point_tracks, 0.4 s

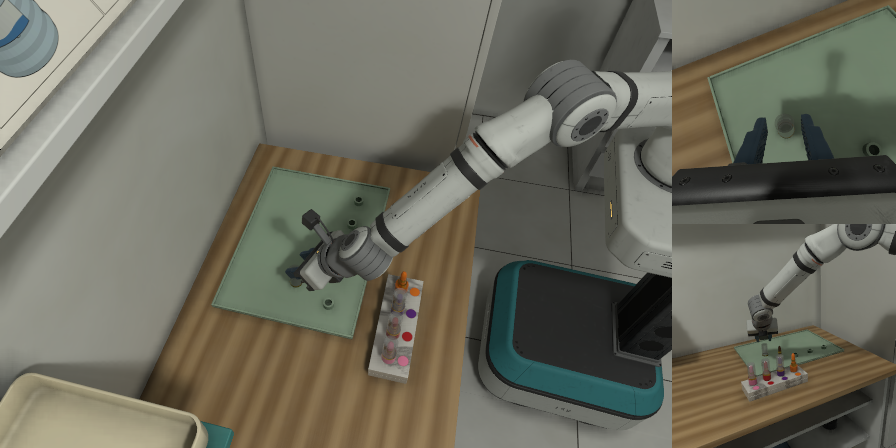R -73 81 1018, -55 15 82, 56 -67 49, 38. Camera 1713, -1 -60 -80
0: (330.9, 258.1, 0.919)
1: (289.6, 273.9, 1.004)
2: (306.9, 253.4, 1.032)

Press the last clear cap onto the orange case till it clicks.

0: (326.9, 261.1, 0.938)
1: (286.5, 276.4, 1.022)
2: (303.5, 256.2, 1.050)
